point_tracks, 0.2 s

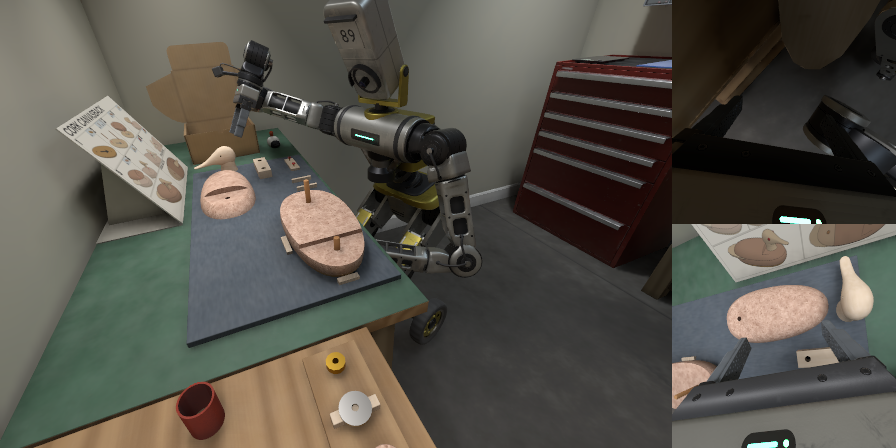R -285 -266 876, -33 92 19, -41 -33 85, 99. L 45 237 975, -3 81 59, 58 -46 67, 110. Base. Camera 1197, -6 -84 -54
0: (247.1, 87.7, 0.852)
1: (238.3, 131.6, 0.825)
2: (232.7, 128.6, 0.926)
10: (351.6, 270.6, 0.905)
11: (360.0, 285.4, 1.018)
12: (337.6, 311.0, 0.932)
base: (0.000, 0.000, 0.000)

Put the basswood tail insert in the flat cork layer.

0: (247.0, 87.7, 0.852)
1: (238.3, 131.6, 0.825)
2: (232.7, 128.6, 0.926)
10: (350.1, 269.9, 0.907)
11: (358.9, 284.5, 1.021)
12: (336.5, 310.2, 0.935)
